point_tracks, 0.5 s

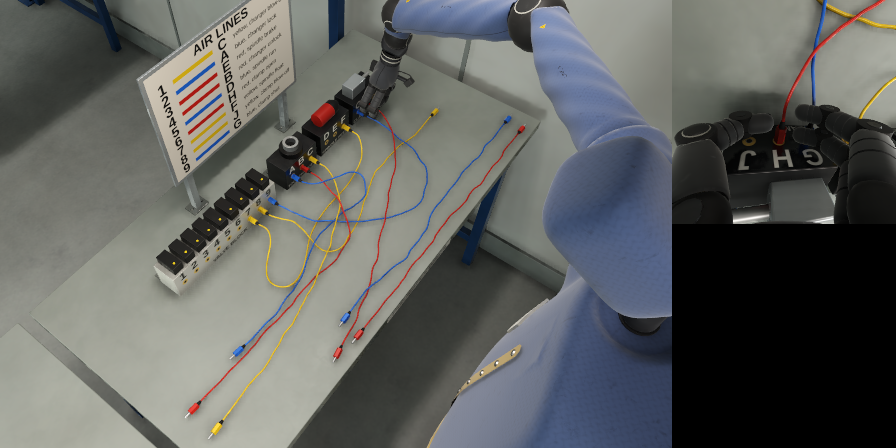R 118 -348 1844, -19 63 76, -51 59 -62, 24, tips 0 -24 158, 15 22 160, -15 22 160. Base. Camera 2230, 0 -56 -83
0: (383.7, 76.2, 1.753)
1: (377.2, 104.9, 1.857)
2: (370.4, 111.7, 1.830)
3: (0.000, -0.024, 0.158)
4: (0.015, 0.022, 0.160)
5: (-0.015, 0.022, 0.160)
base: (0.000, 0.000, 0.000)

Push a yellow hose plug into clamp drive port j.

0: (393.9, 72.9, 1.716)
1: (387.2, 102.1, 1.821)
2: (379.3, 108.5, 1.796)
3: (0.000, -0.023, 0.158)
